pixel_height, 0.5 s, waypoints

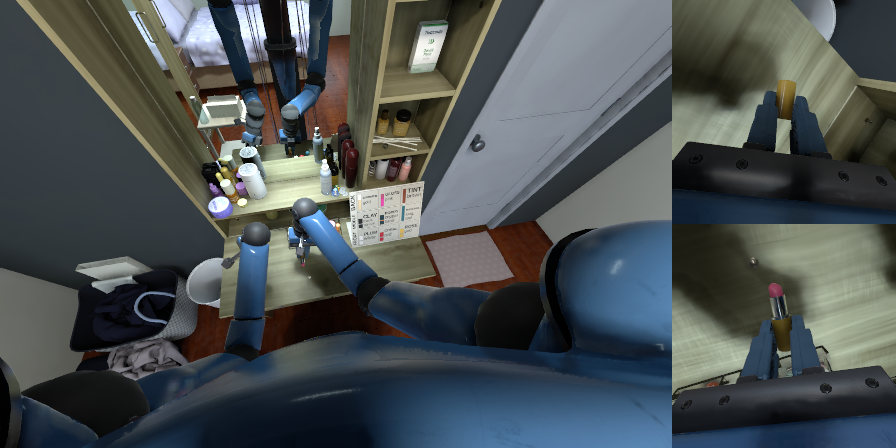R -125 769 354, -14 97 -19, -98 -17 -13, 18. L -319 753 332, -43 90 10, -54 -35 76, 19. Base. Camera 828, 0 85 53, 100 0 0

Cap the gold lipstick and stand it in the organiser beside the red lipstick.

R303254066477558510482 L258254095535440473482 B500500500
